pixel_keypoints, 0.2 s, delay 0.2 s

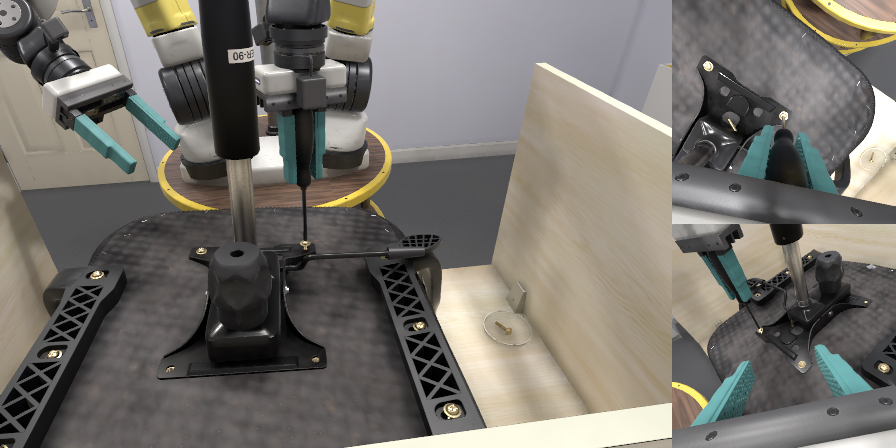R -269 -106 660, 74 67 0, -46 51 -73, 74. L -46 -75 643, -1 86 50, 89 -22 39, 27. Camera 645, -2 -83 -56

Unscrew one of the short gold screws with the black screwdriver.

R254307500 L464292498468418497463426500
